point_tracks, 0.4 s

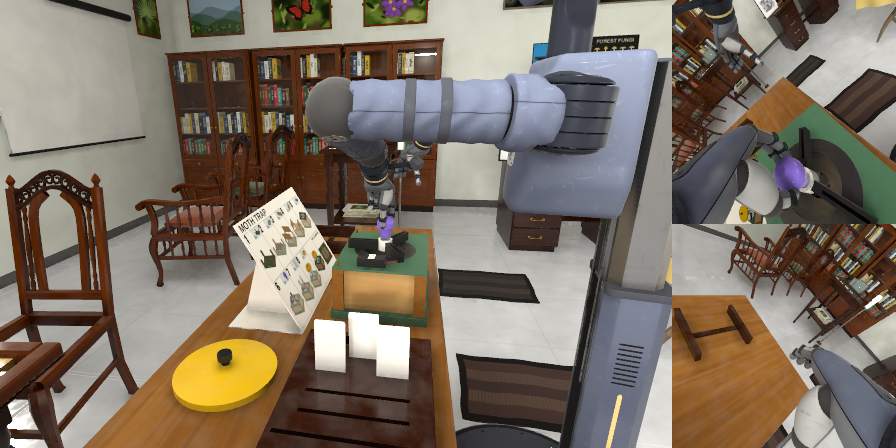R 238 -144 1316, -2 96 28, -30 -28 91, 96, tips 14 -27 114, 21 121 115, 4 122 115, -12 122 112, -28 115 94. L 132 -8 1045, 2 96 29, -31 28 -91, 35, tips 14 -22 124, 24 -72 126, 7 -72 125, -10 -42 56, -22 -41 51. Base. Camera 501, -2 -95 -30
0: (408.8, 143.6, 1.282)
1: (414.5, 183.1, 1.263)
2: (398.4, 177.0, 1.369)
3: (0.014, -0.027, 0.114)
4: (0.021, 0.121, 0.115)
5: (0.004, 0.122, 0.115)
6: (-0.012, 0.122, 0.112)
7: (-0.028, 0.115, 0.094)
10: (385.4, 175.2, 1.010)
11: (382.4, 222.9, 1.020)
12: (386.4, 217.1, 1.070)
13: (0.014, -0.022, 0.124)
14: (0.024, -0.072, 0.126)
15: (0.007, -0.072, 0.125)
16: (-0.010, -0.042, 0.056)
17: (-0.022, -0.041, 0.051)
base: (0.000, 0.000, 0.000)

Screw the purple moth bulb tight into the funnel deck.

0: (408.9, 143.4, 1.281)
1: (414.6, 183.0, 1.263)
2: (398.4, 176.9, 1.368)
3: (0.016, -0.028, 0.114)
5: (0.004, 0.122, 0.116)
7: (-0.028, 0.118, 0.091)
10: (385.1, 175.4, 1.009)
11: (378.8, 221.6, 1.032)
12: (389.8, 218.7, 1.056)
13: (0.016, -0.036, 0.121)
14: (0.023, -0.062, 0.124)
15: (0.006, -0.064, 0.123)
